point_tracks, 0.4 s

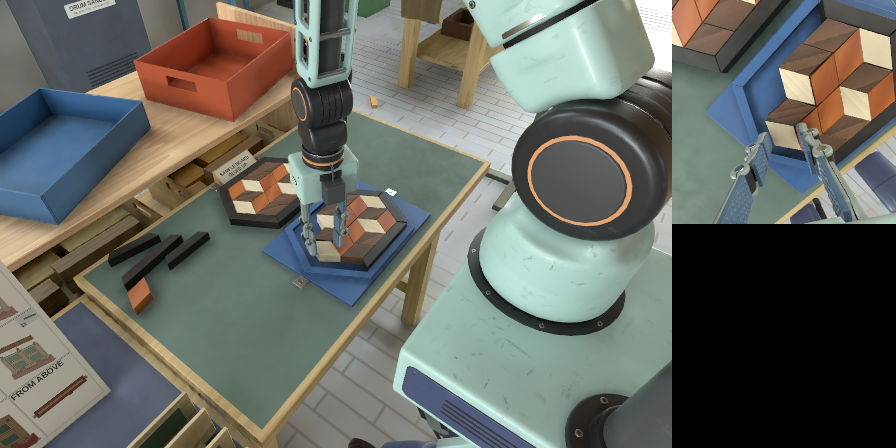R -20 28 793, 0 71 71, 92 -28 28, 39. Base. Camera 1343, 0 -70 -71
0: (322.9, 187.5, 0.708)
1: (308.8, 243.0, 0.785)
2: (339.1, 233.6, 0.801)
base: (0.000, 0.000, 0.000)

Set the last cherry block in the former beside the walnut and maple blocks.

0: (313.8, 182.8, 0.696)
1: (297.5, 240.6, 0.771)
2: (334.1, 229.2, 0.791)
